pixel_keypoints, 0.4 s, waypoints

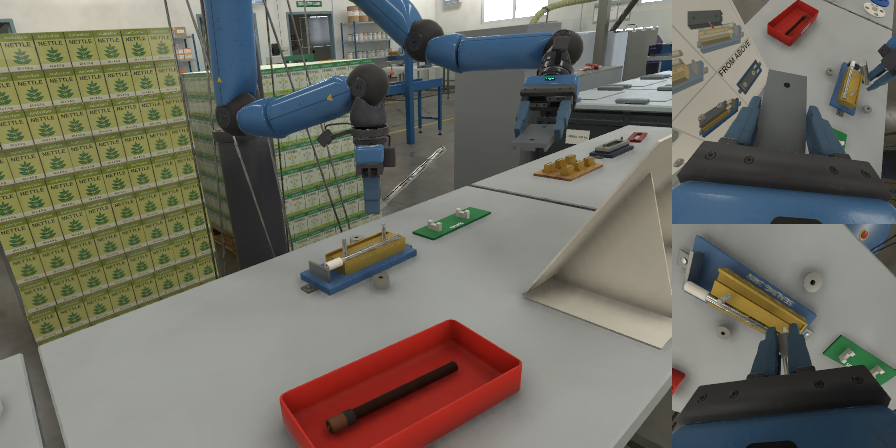R 71 -36 879, 7 93 35, 14 -36 92, 15. L 375 -174 842, -40 82 -40, -83 -14 55, 58. Base. Camera 390, -8 -93 -35

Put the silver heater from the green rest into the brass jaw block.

R522391488509487463505485449 L713292500681358496719359504 B500500500
